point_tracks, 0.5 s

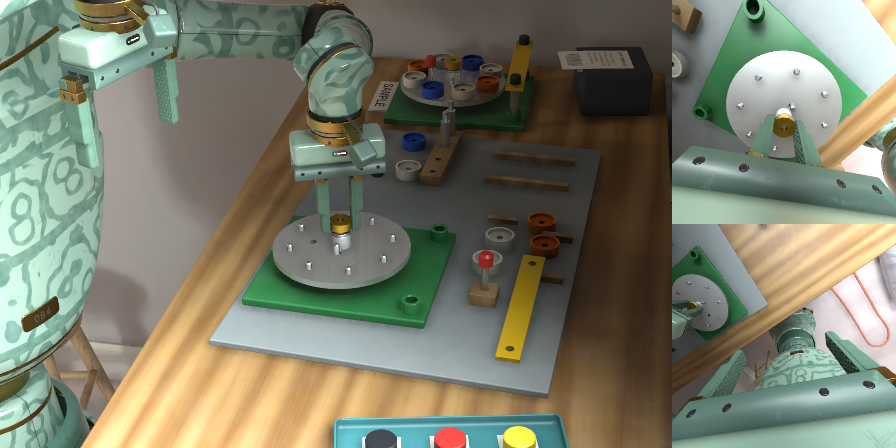R -215 -95 1163, 4 86 51, -57 44 -70, 110. L 5 -5 1409, 4 86 51, -99 10 -10, 27. Base. Camera 794, -4 -86 -51
0: (112.2, 21.2, 1.102)
1: (169.9, 108.4, 1.208)
2: (82.8, 155.9, 1.117)
10: (335.7, 133.4, 1.348)
11: (320.7, 221.2, 1.407)
12: (357.6, 217.3, 1.412)
base: (0.000, 0.000, 0.000)

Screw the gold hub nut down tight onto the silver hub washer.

0: (112.5, 21.2, 1.102)
1: (170.2, 108.4, 1.208)
2: (83.1, 156.0, 1.117)
10: (336.0, 133.7, 1.348)
11: (315.0, 221.9, 1.406)
12: (363.8, 217.1, 1.412)
